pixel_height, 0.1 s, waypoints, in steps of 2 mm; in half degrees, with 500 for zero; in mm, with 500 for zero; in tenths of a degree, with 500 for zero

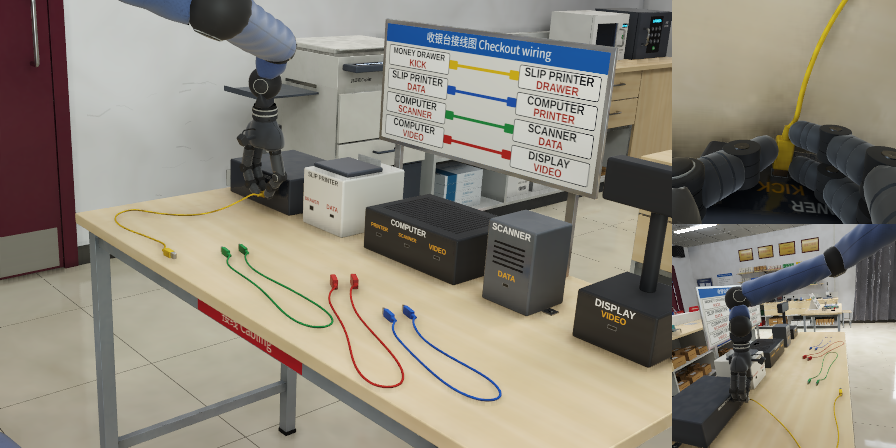R -153 568 2014, 0 99 11, -73 -8 68, 8, tips 0 -16 176, 15 13 178, -15 15 178. Base. Camera 1426, 1 31 95, 100 -4 0

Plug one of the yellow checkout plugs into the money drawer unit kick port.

R264187429501500500501t500497499i500505500m500503499 B500500500
